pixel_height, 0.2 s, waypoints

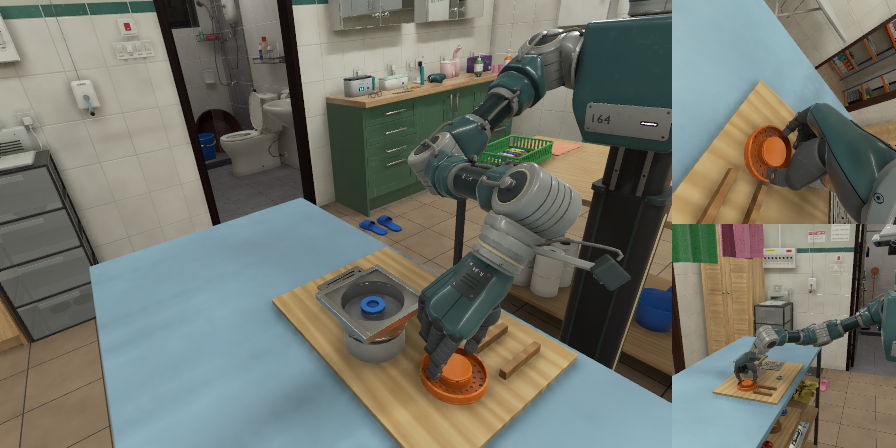R 120 386 355, -9 99 14, -83 1 -56, 34, tips 15 13 124, 15 80 126, 6 44 74, -10 40 66, -22 39 59. Base. Camera 434, -4 45 89, 100 9 0

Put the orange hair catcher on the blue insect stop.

R453362039500500500501t500500500i500501500m500500500r500500500l500500499 B500500500
